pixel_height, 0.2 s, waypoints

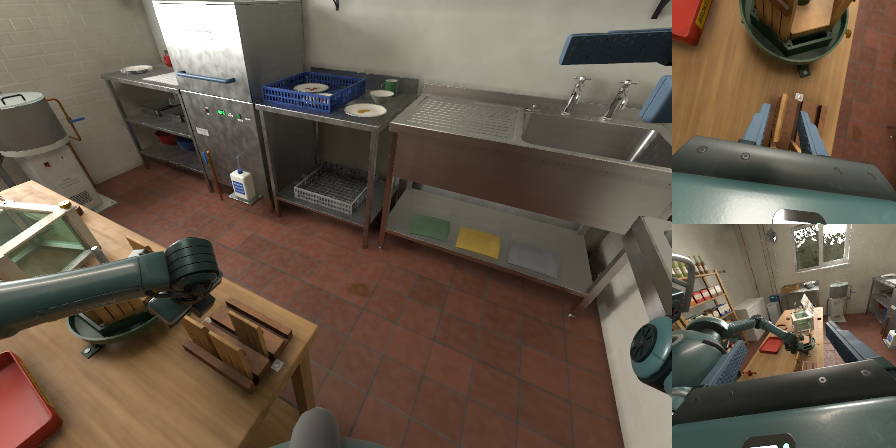R 182 38 206, -97 7 21, 21 -5 98, 110. L -294 479 331, -44 87 24, 48 -1 88, 39. Base. Head -3 39. Camera 649, 0 63 78, 100 0 0

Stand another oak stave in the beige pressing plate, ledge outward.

R619067611 L184308169500500501500 B500500500
